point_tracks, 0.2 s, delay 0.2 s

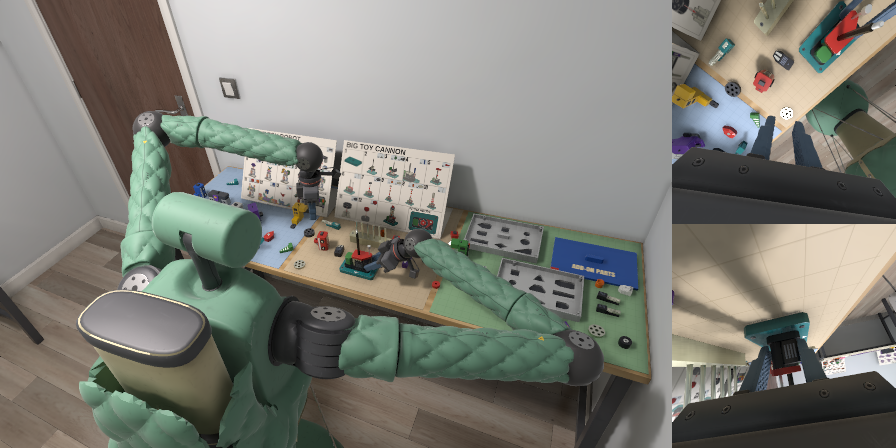R 117 130 1456, -62 34 70, -44 59 -68, 37. L -75 -35 1434, 3 78 62, 8 62 -78, 25. Camera 1058, -10 -78 -62
0: (396.3, 251.3, 1.372)
1: (373.6, 256.5, 1.476)
2: (366.9, 267.8, 1.437)
10: (309.4, 181.2, 1.359)
11: (312.2, 216.4, 1.416)
12: (311.7, 208.1, 1.452)

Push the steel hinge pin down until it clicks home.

0: (396.4, 251.2, 1.372)
1: (373.6, 256.5, 1.475)
2: (367.1, 267.5, 1.438)
